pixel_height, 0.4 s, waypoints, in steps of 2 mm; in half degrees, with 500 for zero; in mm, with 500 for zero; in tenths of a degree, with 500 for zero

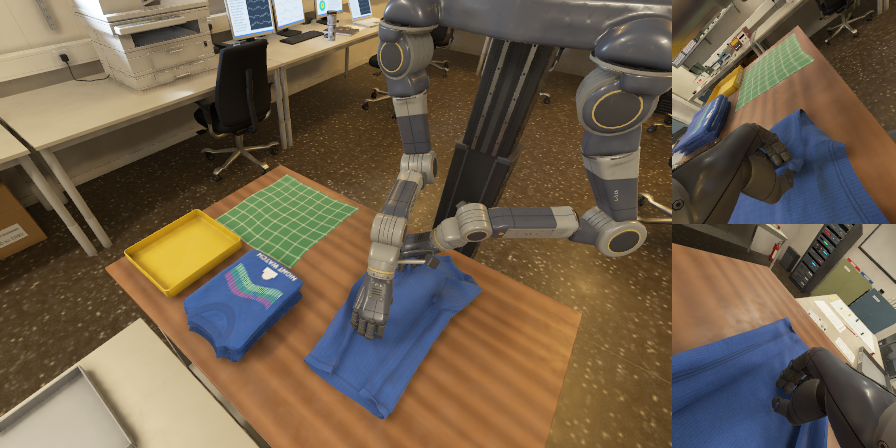R 101 698 398, 0 100 -2, -29 -2 -96, 11, tips 15 33 125, 21 59 125, 4 60 125, -12 60 121, -28 62 109. L 213 697 596, 1 100 0, 92 -1 -40, 12, tips 16 -38 121, 21 -63 124, 4 -66 124, -12 -65 122, -27 -67 109. Base. Camera 1514, 1 68 73, 100 -1 0

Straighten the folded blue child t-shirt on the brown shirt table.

R376328406500500500503t500496501i500500501m499499500r500501500l500501500 L408262408500500500493t500496500i500504500m500503500r500503500l500503500 B500500500
